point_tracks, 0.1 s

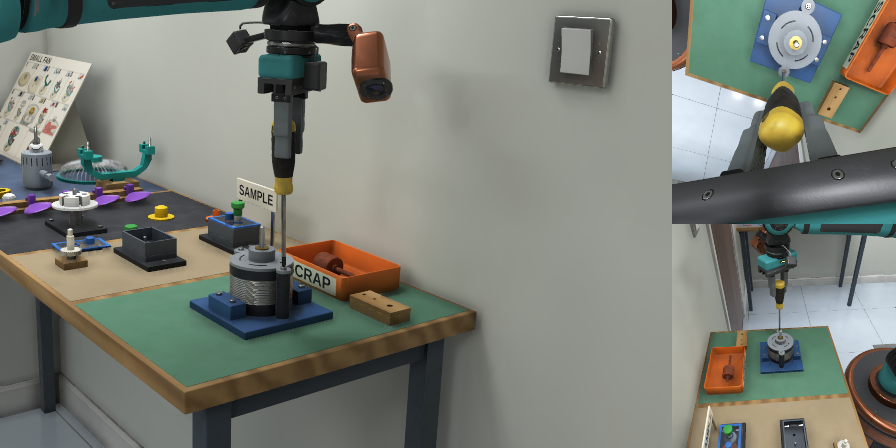R -62 -103 1138, -4 97 25, 31 -22 93, 32. Camera 442, 4 -97 -25
0: (290.1, 53.5, 1.108)
1: (280.7, 148.4, 1.114)
2: (294.8, 142.9, 1.162)

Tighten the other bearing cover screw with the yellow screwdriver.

0: (288.9, 56.1, 1.109)
1: (281.3, 150.5, 1.119)
2: (293.0, 145.6, 1.159)
